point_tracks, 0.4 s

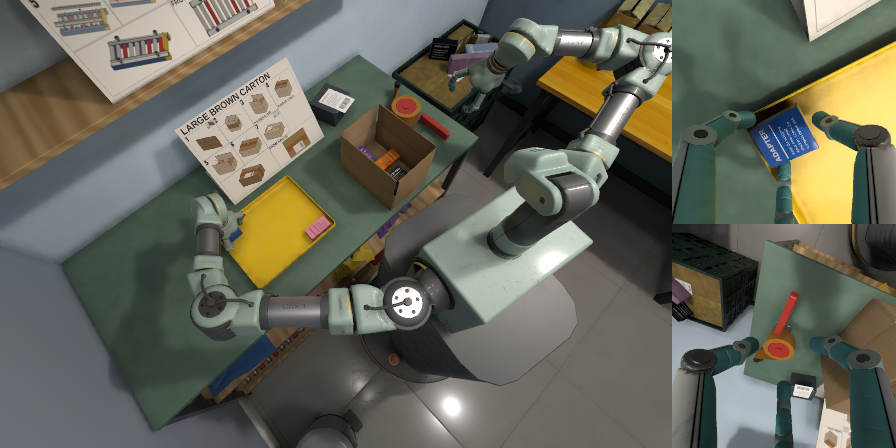R 391 -392 953, -15 11 98, -84 51 -18, 65, tips 0 -40 147, 35 20 147, -35 20 146. L -350 24 1022, -12 24 96, 71 -66 26, 72, tips 0 44 147, 38 -22 147, -38 -22 147. Base. Camera 1782, -5 -40 -91
0: (488.5, 70.4, 0.835)
1: (474.3, 87.7, 0.961)
2: (453.0, 99.9, 0.945)
3: (0.000, -0.040, 0.147)
4: (0.035, 0.020, 0.147)
5: (-0.035, 0.020, 0.146)
10: (219.0, 221.3, 0.906)
11: (238.7, 221.1, 1.033)
12: (216.3, 240.0, 1.010)
13: (0.000, 0.044, 0.147)
14: (0.038, -0.022, 0.147)
15: (-0.038, -0.022, 0.147)
base: (0.000, 0.000, 0.000)

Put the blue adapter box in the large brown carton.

0: (488.6, 70.4, 0.835)
1: (474.4, 87.7, 0.961)
2: (453.0, 99.9, 0.945)
3: (0.000, -0.041, 0.147)
4: (0.035, 0.021, 0.147)
10: (219.6, 222.0, 0.909)
11: (238.8, 221.9, 1.036)
12: (217.1, 240.2, 1.014)
13: (0.000, 0.040, 0.147)
14: (0.035, -0.020, 0.146)
15: (-0.034, -0.020, 0.147)
base: (0.000, 0.000, -0.001)
